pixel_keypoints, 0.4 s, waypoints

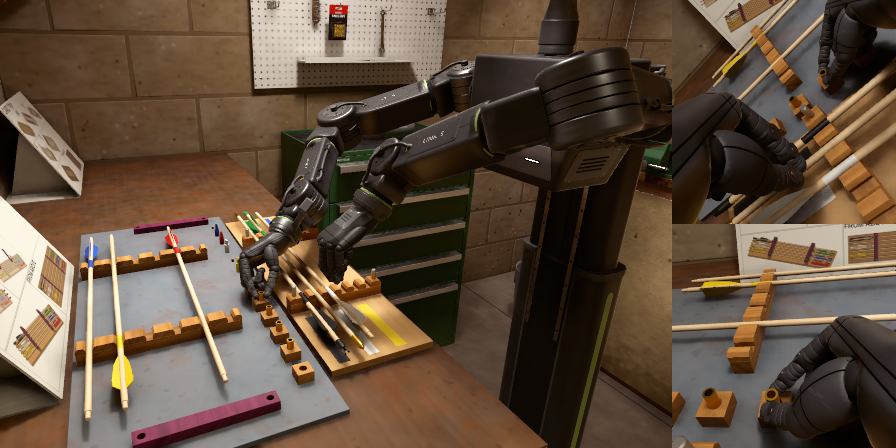R -131 118 823, 12 90 -42, -98 5 -18, 1, tips 13 28 104, 14 47 106, 6 37 58, -8 34 52, -18 33 47. L 2 84 787, -1 93 36, 90 -15 40, 0, tips 12 -36 105, 20 -43 106, 6 -43 106, -8 -34 54, -18 -33 48. Base. Camera 445, 1 -93 -36

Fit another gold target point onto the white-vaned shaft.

R419494494428587494418588495t501507498i501495498m500500500r500501499l500500499 L499468508505569508491573506t500496499i499502499m499502498r500500500l501500499 B500499500
